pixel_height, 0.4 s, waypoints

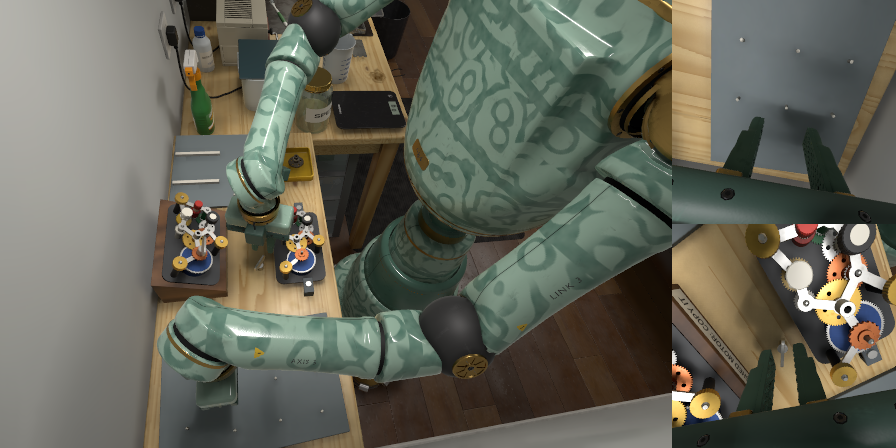R -68 656 363, 0 100 0, 99 0 -14, 20. L -97 632 115, 0 100 0, 16 0 -99, 40. Base. Camera 731, 10 84 54, 99 -12 0

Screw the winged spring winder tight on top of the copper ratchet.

R258254056500532501500 L226374098 B500500500
